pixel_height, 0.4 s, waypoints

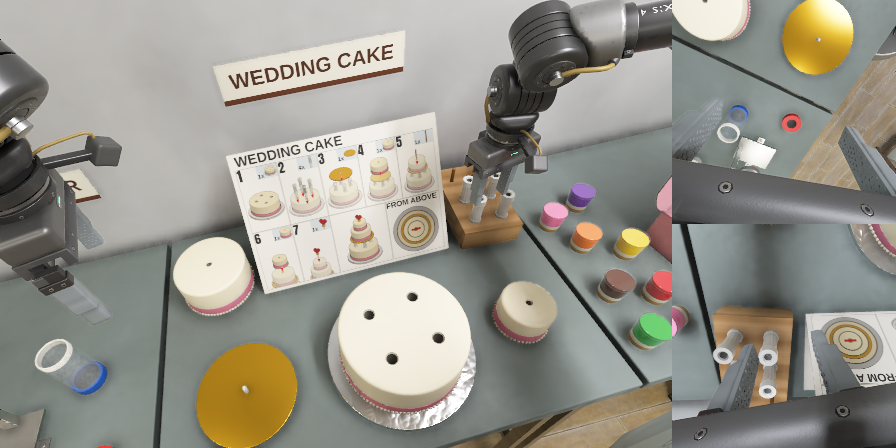R 245 515 513, 0 100 -1, -91 -1 -42, 50. L -314 350 253, 0 100 0, 45 0 -89, 110. Base. Camera 704, -6 75 66, 100 8 0

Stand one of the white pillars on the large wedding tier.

R484186153502532500494 L093272353 B500500500
